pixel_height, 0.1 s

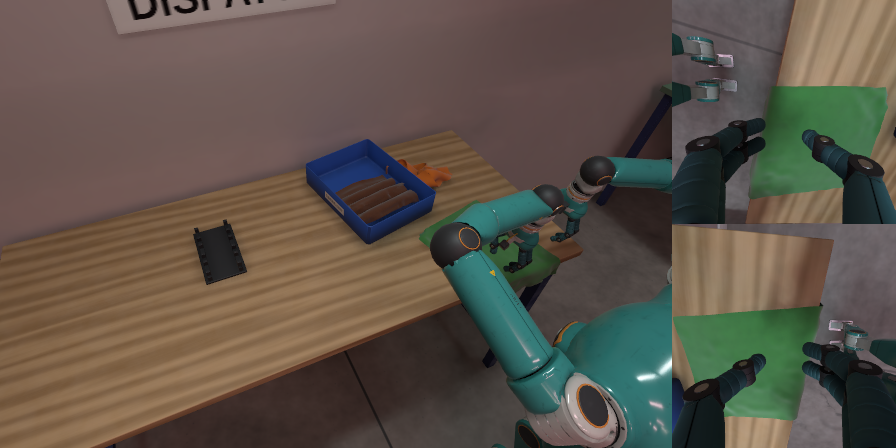R 620 855 806, -7 99 11, 56 13 -82, 39, tips 0 -29 145, 12 28 146, -12 28 147. L 454 852 697, -8 99 11, -56 -14 81, 40, tips 0 29 146, 12 -28 147, -12 -28 146. Base. Camera 977, 1 72 69, 100 -1 0

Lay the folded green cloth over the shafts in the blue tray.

R540227109497500499501t500500500i500500500m500500500 L494254111497500497501t500500500i500501500m500500500 B500500500
